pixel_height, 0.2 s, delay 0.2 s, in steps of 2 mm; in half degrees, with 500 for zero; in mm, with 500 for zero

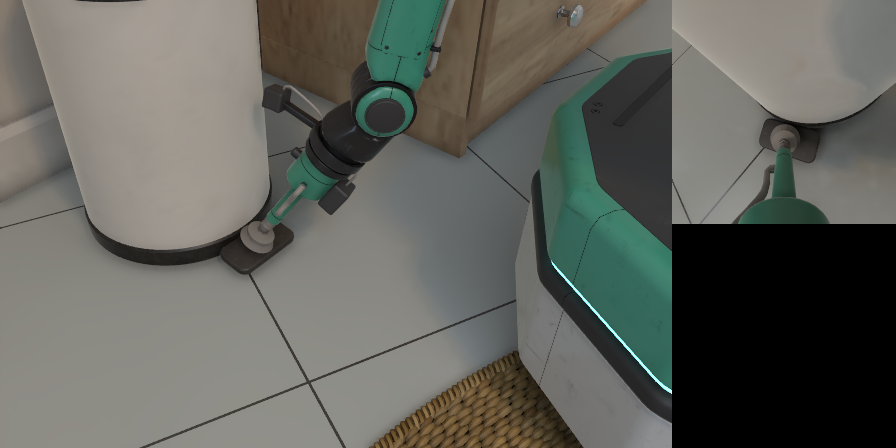R -109 578 624, -59 81 3, 31 20 93, 40. Camera 587, 0 65 76, 100 -1 0

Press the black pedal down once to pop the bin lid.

R254231019499500499500
